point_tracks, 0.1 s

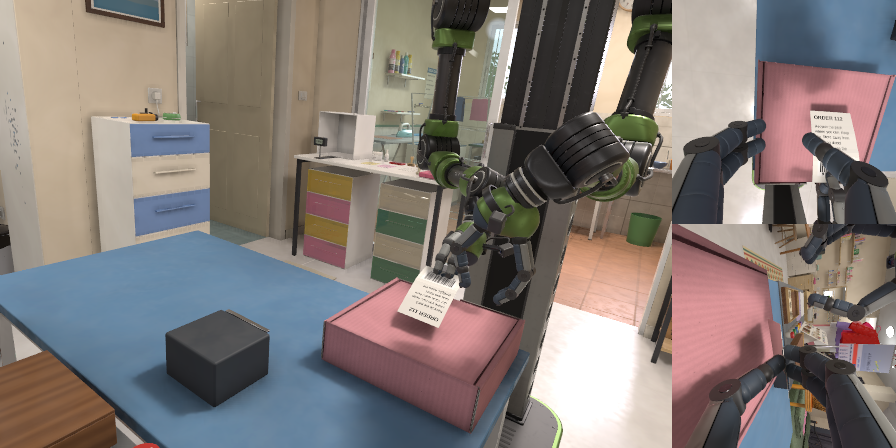R 197 89 771, -58 45 -68, -9 -86 -49, 0, tips 0 -6 145, 12 7 147, -12 8 146. L 226 94 652, -18 94 27, -80 -31 52, 39, tips 0 29 145, 12 -28 147, -12 -27 146. Base. Camera 1188, 8 -96 -28
0: (468.9, 240.8, 0.852)
1: (444.0, 277.0, 0.776)
2: (444.3, 268.0, 0.766)
3: (0.000, -0.006, 0.145)
4: (0.012, 0.007, 0.147)
5: (-0.012, 0.008, 0.146)
10: (506.1, 209.8, 0.619)
11: (464.6, 277.5, 0.667)
12: (502.5, 292.3, 0.637)
13: (0.000, 0.029, 0.145)
14: (0.012, -0.028, 0.147)
15: (-0.012, -0.027, 0.146)
base: (0.000, 0.000, 0.000)

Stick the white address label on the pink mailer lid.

0: (467.5, 245.7, 0.854)
1: (442.5, 283.0, 0.779)
2: (442.8, 274.3, 0.769)
3: (0.000, 0.000, 0.143)
4: (0.012, 0.001, 0.144)
5: (-0.012, 0.004, 0.145)
10: (492.2, 208.6, 0.629)
11: (453.8, 276.1, 0.677)
12: (490.9, 289.9, 0.646)
15: (-0.012, -0.027, 0.147)
